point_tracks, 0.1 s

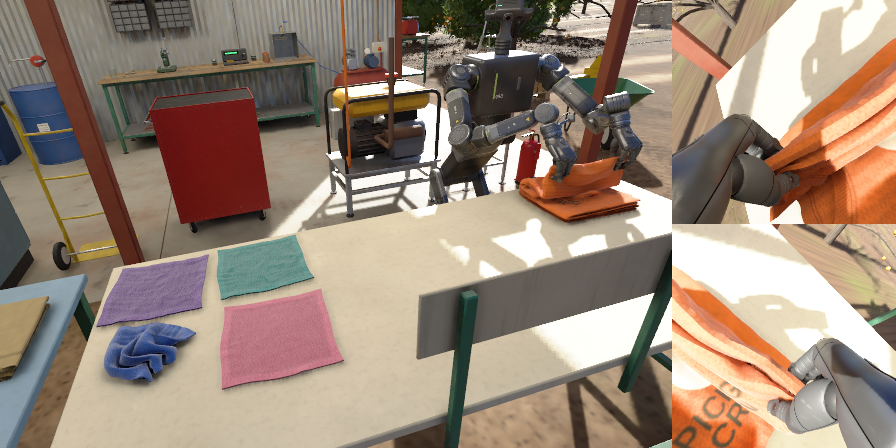R 782 -167 1419, 3 83 55, 37 50 -78, 2, tips 18 34 125, 21 52 126, 4 50 125, -11 46 120, -28 88 110. L 1016 -211 1468, 5 83 55, -17 -54 82, 1, tips 17 -37 125, 22 -55 127, 1 -51 126, -12 -45 120, -28 -49 109. Base. Camera 1516, -6 -87 -48
0: (567.9, 143.0, 1.352)
1: (555.6, 173.9, 1.427)
2: (560.7, 176.5, 1.410)
3: (0.018, 0.034, 0.125)
4: (0.021, 0.052, 0.126)
5: (0.004, 0.050, 0.125)
6: (-0.011, 0.046, 0.120)
7: (-0.028, 0.088, 0.110)
10: (626.8, 133.3, 1.402)
11: (613.0, 163.6, 1.477)
12: (617.3, 166.1, 1.459)
13: (0.017, -0.037, 0.125)
14: (0.022, -0.055, 0.127)
15: (0.001, -0.051, 0.126)
16: (-0.012, -0.045, 0.120)
17: (-0.028, -0.049, 0.109)
base: (0.000, 0.000, 0.000)

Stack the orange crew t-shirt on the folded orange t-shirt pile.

0: (569.6, 145.6, 1.348)
1: (556.8, 176.3, 1.423)
2: (561.4, 178.8, 1.408)
3: (0.021, 0.078, 0.100)
4: (0.018, 0.024, 0.112)
5: (0.005, 0.037, 0.119)
6: (-0.012, 0.045, 0.119)
7: (-0.027, 0.087, 0.110)
10: (628.3, 135.8, 1.397)
11: (614.1, 165.8, 1.473)
12: (618.2, 168.3, 1.457)
13: (0.022, -0.081, 0.099)
14: (0.018, -0.025, 0.112)
15: (0.005, -0.038, 0.118)
16: (-0.011, -0.042, 0.119)
17: (-0.028, -0.048, 0.109)
